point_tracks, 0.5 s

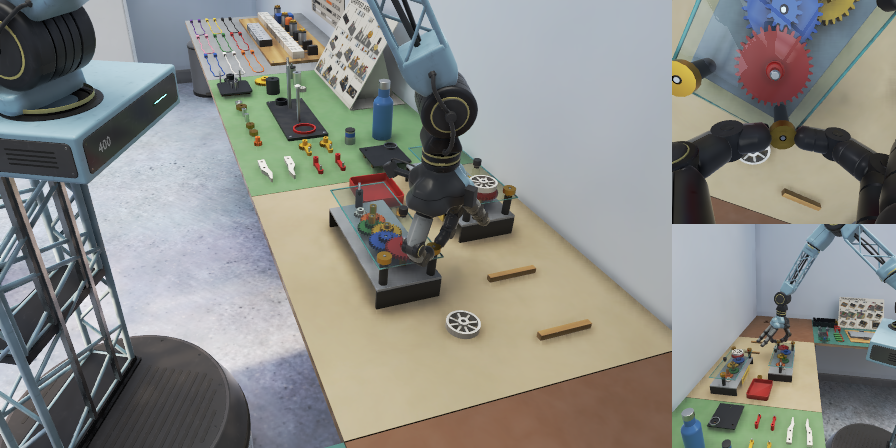R 172 47 975, 5 80 59, 64 -48 60, 20, tips 0 -24 157, 30 117 164, 0 19 159, -30 121 160. Base. Camera 666, 0 -84 -54
0: (437.3, 192.2, 0.904)
1: (426.9, 255.4, 0.964)
2: (438.9, 243.9, 0.987)
3: (0.000, -0.024, 0.157)
4: (0.030, 0.117, 0.164)
5: (0.000, 0.019, 0.159)
6: (-0.030, 0.121, 0.160)
base: (0.000, 0.000, 0.000)

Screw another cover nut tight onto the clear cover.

0: (435.0, 191.0, 0.907)
1: (426.7, 251.3, 0.972)
2: (438.8, 248.0, 0.977)
3: (0.000, -0.005, 0.148)
4: (0.030, 0.109, 0.170)
5: (0.000, -0.009, 0.142)
6: (-0.030, 0.106, 0.171)
